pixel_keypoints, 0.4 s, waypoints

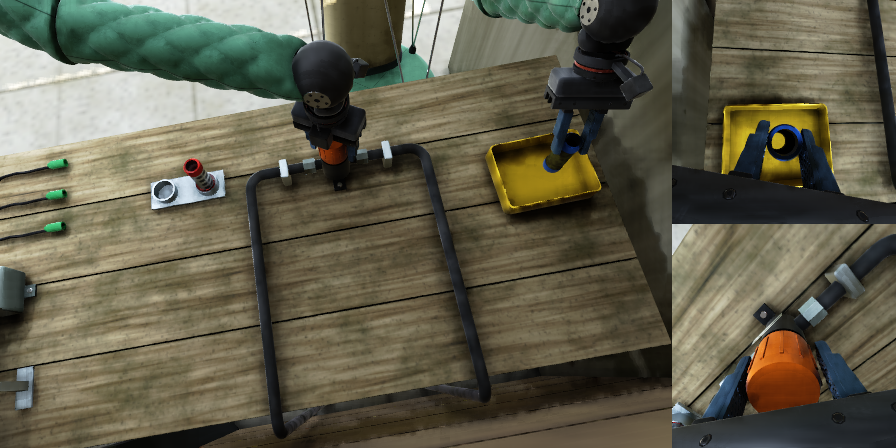R -4 -138 809, 7 32 95, 92 34 -18, 63. L 382 -128 728, 3 77 64, -100 -2 8, 31. Camera 809, -6 -32 -95

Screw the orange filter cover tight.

R491330499480385492513383506 L756273500719381499745382500
